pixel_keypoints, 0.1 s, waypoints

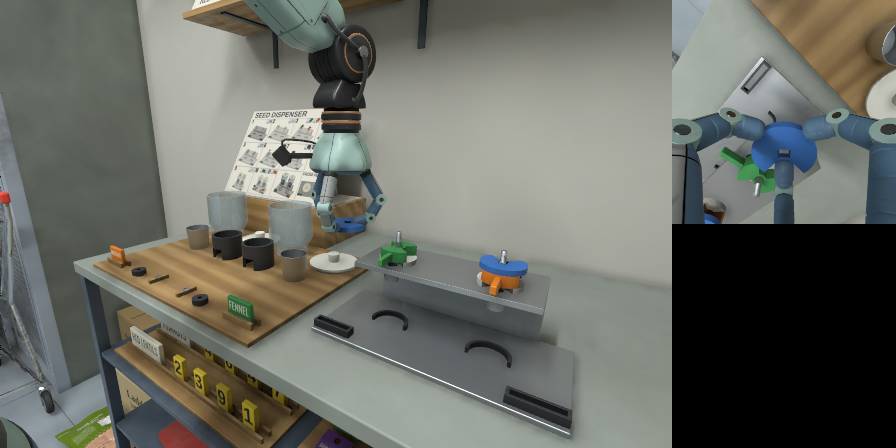R 7 6 548, 0 97 26, 37 -24 90, 37, tips 0 -27 132, 23 13 132, -24 14 132. Base. Camera 311, 0 -96 -26

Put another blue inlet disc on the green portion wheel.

R529372465528495476527486460t500506497i492496496m508495496 B500500500
